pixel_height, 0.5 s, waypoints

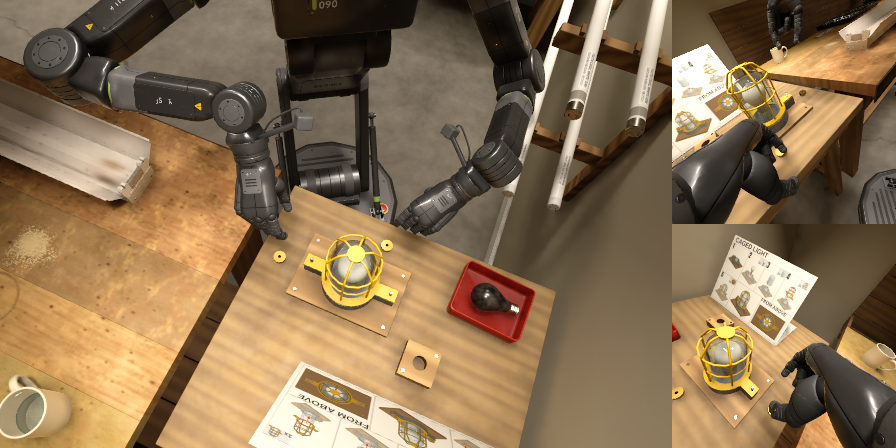R -62 772 348, 31 95 -4, -10 -1 -99, 25, tips 15 19 124, 15 75 126, 7 44 74, -10 40 66, -21 39 60. L 189 896 419, -29 95 13, 73 13 67, 24, tips 15 -19 124, 16 -74 125, 6 -43 74, -10 -40 66, -21 -39 60. Base. Camera 947, 4 91 40, 100 -4 0

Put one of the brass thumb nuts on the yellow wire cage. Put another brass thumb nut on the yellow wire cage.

R277245038500535497499t500499500i500500500m500500500r500501499l500500500 L394237038514498494500t500499500i500501500m500499500r500500500l500500499 B500500500
